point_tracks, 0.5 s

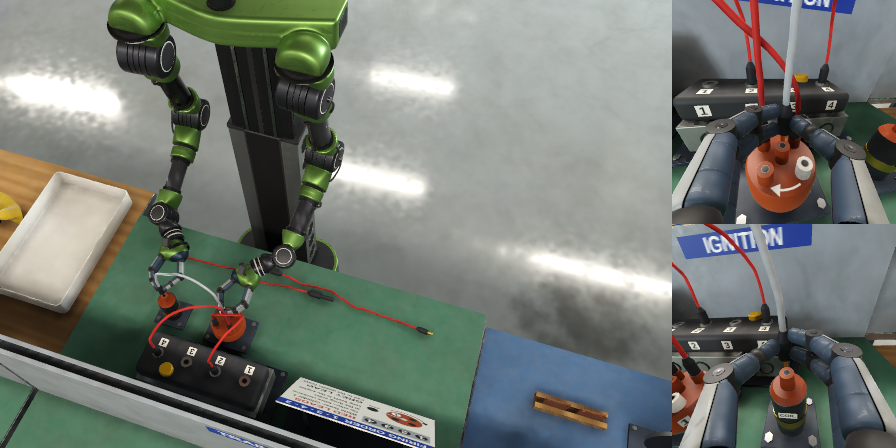R -522 185 1836, -21 88 -43, -98 -19 10, 8, tips 0 -13 144, 12 12 146, -12 12 146. L -328 254 1828, -48 81 -34, -87 -40 29, 9, tips 0 15 144, 12 -12 146, -12 -12 146. Base. Camera 1852, 0 -52 -85
0: (173.7, 248.9, 1.887)
1: (165.1, 285.8, 1.834)
2: (156.2, 284.0, 1.837)
3: (0.000, -0.013, 0.144)
4: (0.012, 0.012, 0.146)
5: (-0.012, 0.012, 0.146)
10: (246.3, 274.5, 1.869)
11: (220.9, 305.9, 1.832)
12: (229.0, 310.3, 1.823)
13: (0.000, 0.015, 0.144)
14: (0.012, -0.012, 0.146)
15: (-0.012, -0.012, 0.146)
base: (0.000, 0.000, 0.000)

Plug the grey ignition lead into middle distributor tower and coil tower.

0: (174.8, 250.7, 1.896)
1: (165.2, 287.3, 1.845)
2: (158.9, 286.0, 1.848)
3: (0.000, 0.009, 0.133)
4: (0.012, -0.010, 0.135)
5: (-0.012, -0.008, 0.135)
10: (247.0, 276.4, 1.879)
11: (223.1, 308.5, 1.842)
12: (228.5, 311.5, 1.836)
13: (0.000, -0.001, 0.138)
14: (0.012, 0.004, 0.139)
15: (-0.012, 0.002, 0.140)
